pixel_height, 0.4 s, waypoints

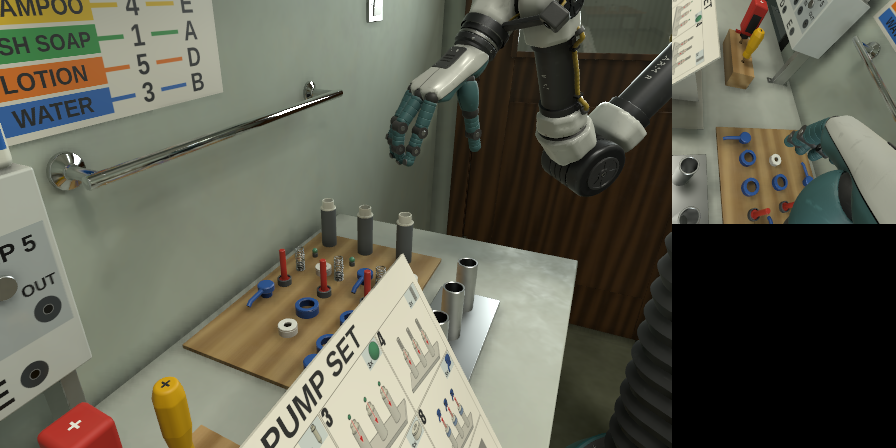R 143 194 641, 1 100 0, -90 1 -43, 96, tips 15 -12 123, 21 106 124, 4 106 125, -13 107 122, -28 104 102. Base. Camera 515, -1 43 90, 100 3 0

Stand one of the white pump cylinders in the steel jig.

R399190220500552497500 B500500500
